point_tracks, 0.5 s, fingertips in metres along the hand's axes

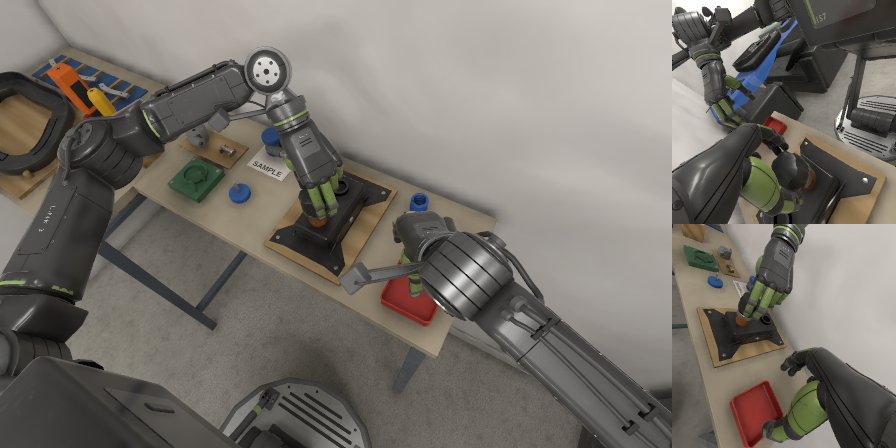R 112 59 548, 9 51 86, -8 -85 51, 76, tips 15 1 125, 24 93 126, 6 92 125, -10 40 66, -21 39 59. L -41 -49 648, 8 52 85, -54 -69 48, 61, tips 15 -9 124, 23 -85 126, 7 -85 126, -10 -40 66, -21 -39 59. Base. Camera 664, -8 -51 -85
0: (416.3, 221.2, 0.445)
1: (413.8, 290.8, 0.523)
2: (402.5, 234.0, 0.573)
3 thumb: (0.015, 0.001, 0.125)
4 index: (0.024, 0.093, 0.126)
5 middle: (0.006, 0.092, 0.125)
6 ring: (-0.010, 0.040, 0.066)
7 little: (-0.021, 0.039, 0.059)
10: (302.1, 150.6, 0.546)
11: (301.8, 182.0, 0.667)
12: (324.5, 211.4, 0.628)
13 thumb: (0.015, -0.009, 0.124)
14 index: (0.023, -0.085, 0.126)
15 middle: (0.007, -0.085, 0.126)
16 ring: (-0.010, -0.040, 0.066)
17 little: (-0.021, -0.039, 0.059)
base: (0.000, 0.000, 0.000)

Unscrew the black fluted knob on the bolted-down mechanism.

0: (416.3, 221.4, 0.445)
1: (413.8, 291.0, 0.523)
2: (402.5, 234.2, 0.572)
10: (302.2, 151.0, 0.545)
11: (306.5, 179.8, 0.668)
12: (319.3, 213.7, 0.627)
13 thumb: (0.015, -0.008, 0.124)
16 ring: (-0.010, -0.040, 0.065)
